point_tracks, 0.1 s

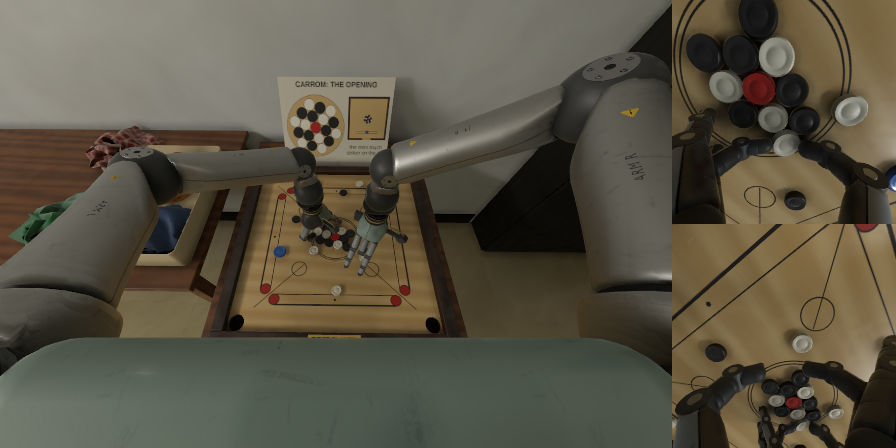R 102 61 701, 0 54 84, -51 72 -47, 37, tips 0 -28 129, 23 103 129, 0 26 130, -23 103 129. L -60 27 780, 5 49 87, -72 63 -31, 26, tips 0 24 129, 23 -80 144, 0 -20 130, -23 -78 145. Base. Head 0 57. Camera 677, 0 -54 -84
0: (373.2, 221.4, 0.600)
1: (371.5, 235.5, 0.714)
2: (363.5, 249.4, 0.688)
3: (0.000, -0.028, 0.129)
4: (0.023, 0.103, 0.129)
5: (0.000, 0.026, 0.130)
6: (-0.023, 0.103, 0.129)
10: (313.1, 212.5, 0.676)
11: (312.9, 235.0, 0.773)
12: (322.6, 226.6, 0.787)
13: (0.000, 0.024, 0.129)
14: (0.023, -0.080, 0.144)
15: (0.000, -0.020, 0.130)
16: (-0.023, -0.078, 0.145)
base: (0.000, 0.000, 0.000)
head: (0.000, 0.995)

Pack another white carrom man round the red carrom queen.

0: (373.2, 221.4, 0.600)
1: (371.5, 235.5, 0.715)
2: (363.5, 249.4, 0.688)
6: (-0.023, 0.102, 0.129)
10: (313.4, 212.3, 0.676)
11: (312.3, 235.5, 0.772)
12: (323.2, 226.2, 0.788)
13: (0.000, 0.028, 0.129)
14: (0.023, -0.078, 0.145)
15: (0.000, -0.023, 0.130)
16: (-0.023, -0.077, 0.145)
